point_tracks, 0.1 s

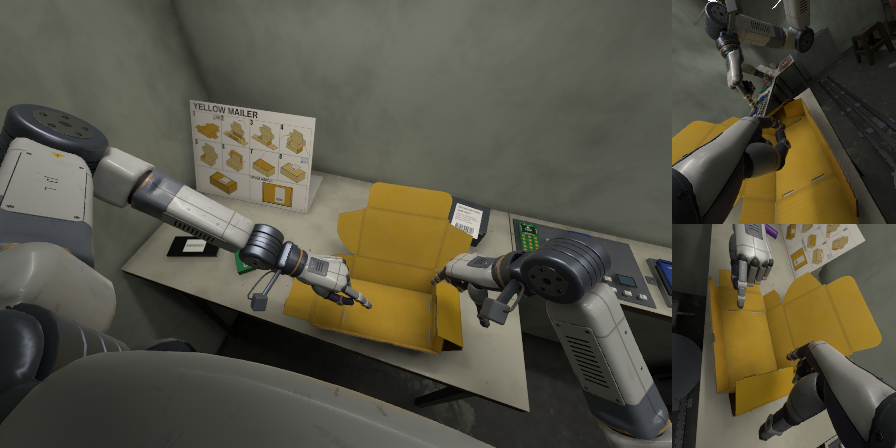R 247 153 527, 13 74 66, -55 -51 67, 72, tips 15 -12 123, 16 106 124, 6 44 75, -10 40 66, -21 39 60. L 13 171 599, 32 62 71, -93 7 36, 0, tips 32 -77 95, 29 -110 122, 5 -40 64, -10 -38 58, -22 -38 54. Head 18 52. Camera 1533, 0 -61 -79
0: (469.3, 260.5, 0.447)
1: (477.5, 315.2, 0.496)
2: (438.4, 283.4, 0.557)
3: (0.015, -0.012, 0.123)
4: (0.016, 0.106, 0.124)
5: (0.006, 0.044, 0.075)
6: (-0.010, 0.040, 0.066)
7: (-0.021, 0.039, 0.060)
10: (322.1, 271.6, 0.513)
11: (336.8, 297.0, 0.602)
12: (345.0, 297.3, 0.595)
13: (0.032, -0.077, 0.095)
14: (0.029, -0.110, 0.122)
15: (0.005, -0.040, 0.064)
16: (-0.010, -0.038, 0.058)
17: (-0.022, -0.038, 0.054)
head: (0.315, 0.909)

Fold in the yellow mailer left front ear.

0: (457.5, 254.6, 0.454)
1: (472.9, 307.3, 0.501)
2: (430.8, 281.5, 0.561)
4: (0.015, 0.106, 0.124)
6: (-0.010, 0.040, 0.065)
7: (-0.021, 0.039, 0.059)
10: (302.2, 276.7, 0.503)
11: (319.5, 301.9, 0.593)
12: (327.6, 302.3, 0.586)
13: (0.032, -0.078, 0.095)
14: (0.029, -0.109, 0.121)
